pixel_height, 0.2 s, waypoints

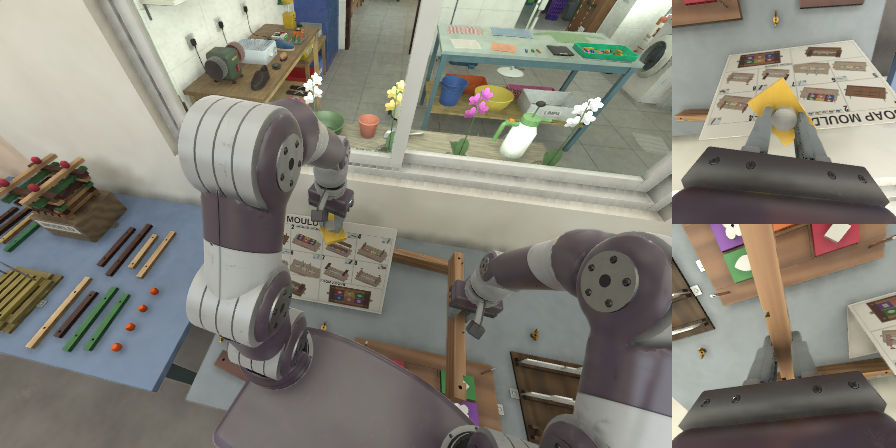R 307 647 225, 0 100 -1, -96 0 28, 24. L -12 523 416, -1 100 1, -89 -1 46, 33. Base. Camera 836, 0 78 62, 100 0 0

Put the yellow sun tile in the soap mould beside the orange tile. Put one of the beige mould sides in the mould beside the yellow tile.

R458313189500500500490 L343237304499540499490 B500500500
